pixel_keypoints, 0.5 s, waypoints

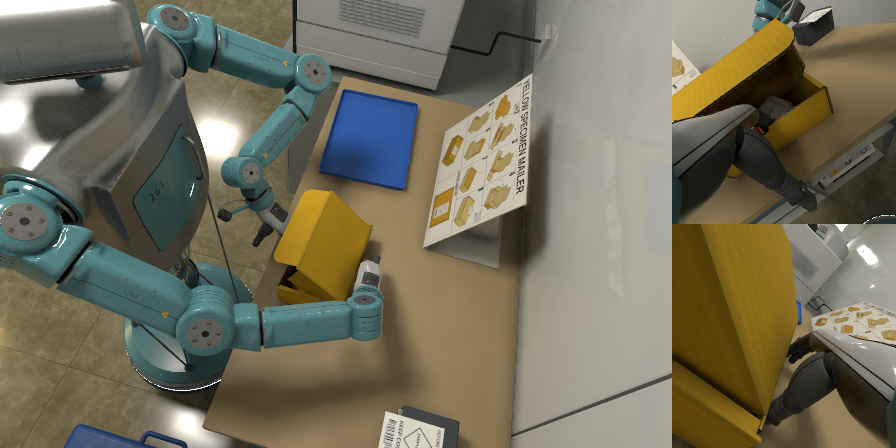R 59 144 1064, -7 35 93, 34 -87 36, 89, tips 15 -5 125, 21 99 125, 4 99 125. L -134 63 1086, -16 66 74, -95 -31 7, 96, tips 15 12 123, 22 -107 124, 4 -106 126. Base. Camera 1843, 7 -54 -84

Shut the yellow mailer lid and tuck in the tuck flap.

R530572499516622500531562498t500500500i500499500m500500500 L447488497419527498466549499t500499500i499502501m500500500 B500500500
